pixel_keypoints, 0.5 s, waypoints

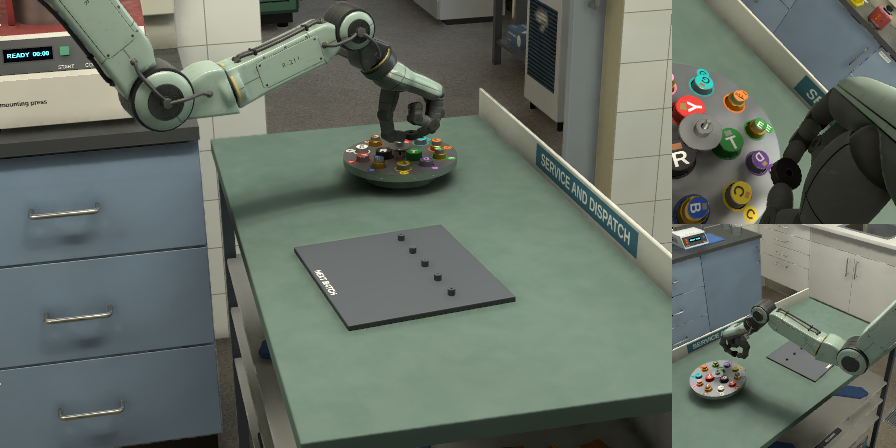R 137 -148 1999, 6 91 40, 90 -22 37, 12, tips 22 35 129, 23 76 131, 8 54 76, -13 52 68. Base. Camera 1640, -3 -92 -39

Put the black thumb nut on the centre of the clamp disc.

R562268540559363540569360538t500506498i501492497m500500500r500500500 B500500500
